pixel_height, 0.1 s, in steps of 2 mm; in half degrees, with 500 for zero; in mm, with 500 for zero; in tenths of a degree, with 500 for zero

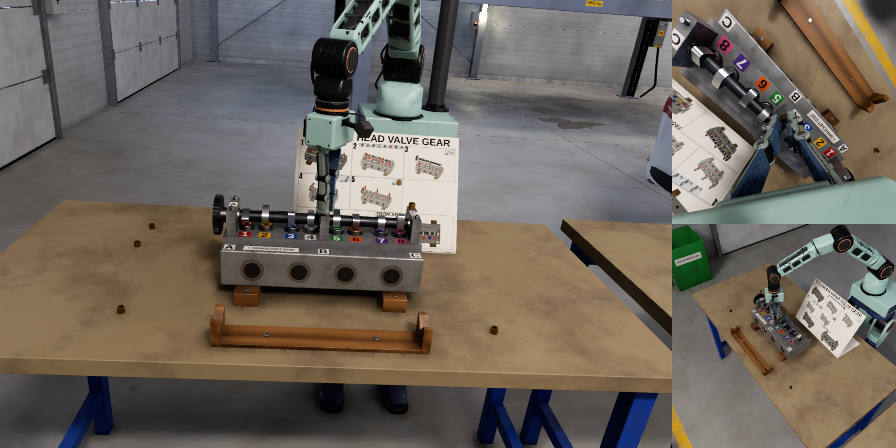R 7 386 1004, 0 100 0, -44 0 -90, 12. Base. Camera 1387, 3 39 92, 100 -7 0

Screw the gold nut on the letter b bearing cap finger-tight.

R325201501500559500495 B500500500
